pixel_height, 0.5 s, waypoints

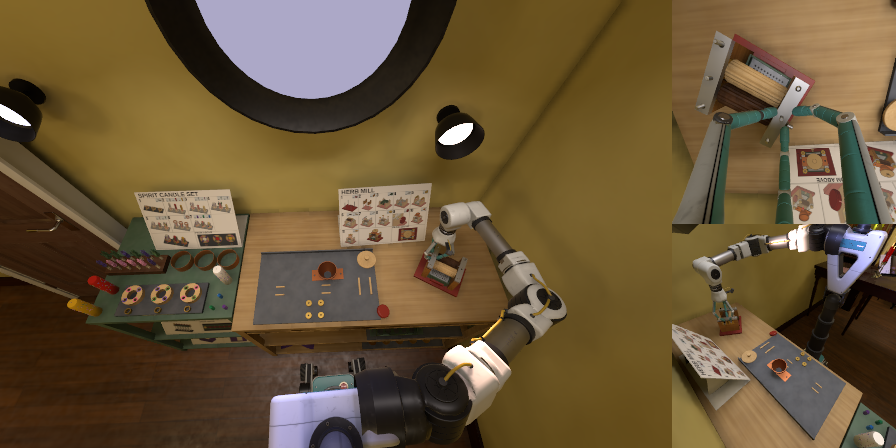R 418 1057 520, 5 100 -3, -85 6 52, 27, tips 0 -18 201, 18 10 199, -17 11 199. Base. Camera 1183, 0 84 54, 100 1 0

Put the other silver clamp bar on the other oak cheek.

R432255118500500500485t500505496i503496498m497496498
